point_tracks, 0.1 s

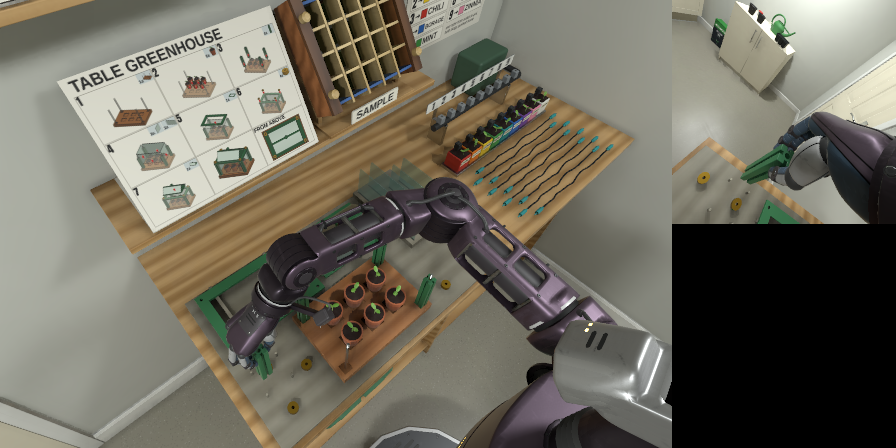R -129 216 670, -2 60 80, -76 51 -40, 17, tips 12 23 104, 20 52 106, 5 53 105, -8 34 48, -18 34 44. Base. Camera 926, 2 -60 -80
0: (245.9, 324.0, 0.575)
1: (266.3, 346.3, 0.678)
2: (247.6, 360.5, 0.663)
3: (0.012, 0.023, 0.104)
4: (0.020, 0.052, 0.106)
5: (0.005, 0.053, 0.105)
6: (-0.008, 0.034, 0.048)
7: (-0.018, 0.034, 0.044)
base: (0.000, 0.000, 0.000)

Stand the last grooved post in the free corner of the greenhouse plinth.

0: (275.0, 304.4, 0.561)
1: (287.8, 333.1, 0.661)
2: (276.7, 341.5, 0.652)
3: (0.014, 0.038, 0.100)
4: (0.018, 0.042, 0.103)
5: (0.005, 0.047, 0.102)
6: (-0.008, 0.035, 0.047)
